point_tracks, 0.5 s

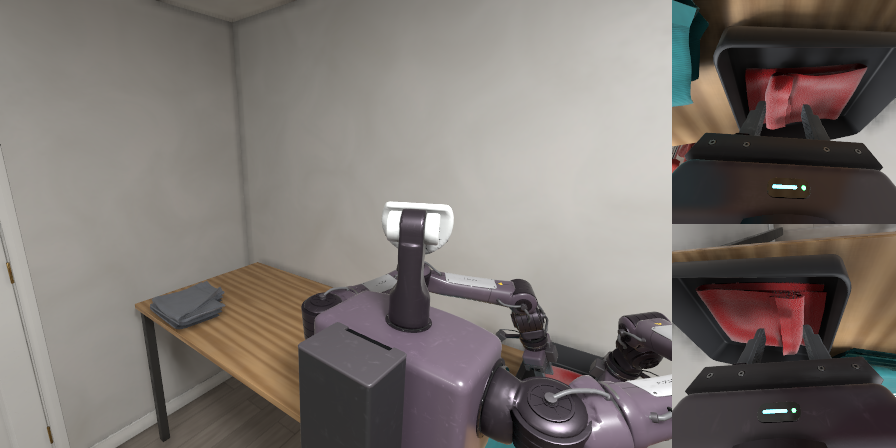R 692 459 932, -5 80 59, -61 44 -66, 53. L 605 443 1000, 39 89 24, 61 -45 66, 51. Base. Camera 779, 0 -97 -24
0: (617.4, 369.5, 0.860)
1: (595.1, 384.1, 0.956)
2: (591.7, 405.1, 0.907)
10: (534.5, 343.3, 0.972)
11: (547.9, 368.0, 1.024)
12: (542.6, 386.2, 0.977)
base: (0.000, 0.000, 0.000)

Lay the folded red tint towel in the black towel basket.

0: (621.5, 352.1, 0.847)
1: (598.2, 369.4, 0.941)
2: (595.0, 389.5, 0.892)
10: (536.7, 327.0, 0.959)
11: (550.1, 353.2, 1.011)
12: (544.7, 371.6, 0.961)
